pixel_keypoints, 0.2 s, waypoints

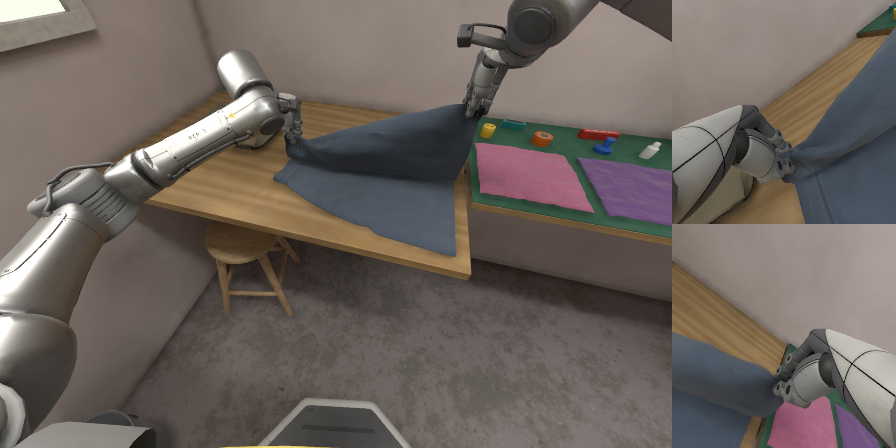R 278 -238 523, 4 55 83, 28 -81 52, 0, tips 17 41 134, 26 54 136, 6 54 136, -11 51 132. L -112 -236 690, 5 55 83, -28 81 -52, 1, tips 17 -39 135, 26 -55 136, 7 -56 137, -11 -52 132. Base. Head 3 48. Camera 1227, 0 -67 -74

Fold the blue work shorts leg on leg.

R666202501t506545475i493474486m499486492r500500500 L452285502460355504461351498t506453474i492528486m497517491r500501500 B500500500 E504500
